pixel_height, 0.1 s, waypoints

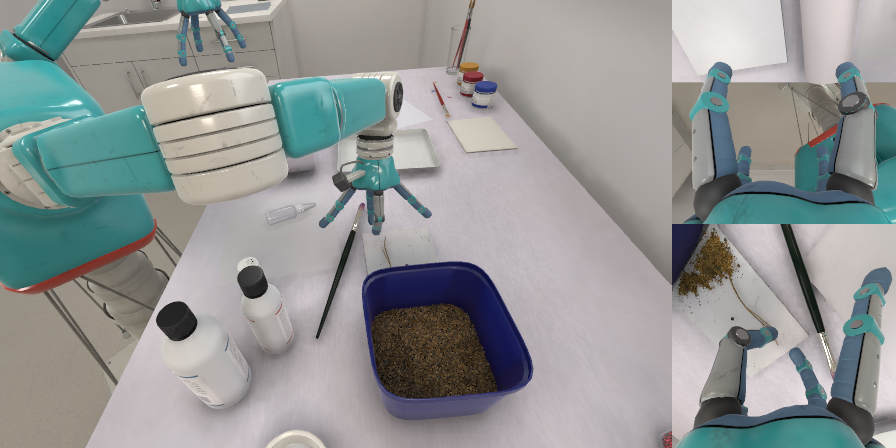R 36 397 422, -3 96 -27, -10 26 96, 23, tips 0 -18 123, 92 0 112, 0 18 123, -96 0 109. L -288 182 783, 0 100 0, 69 0 -72, 126, tips 0 73 123, 73 0 123, 0 -73 123, -73 0 123. Camera 444, -6 68 73, 100 8 0

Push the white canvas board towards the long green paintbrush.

R374222046499503499499t500500500i504500496m500500500r500500500 L213051262
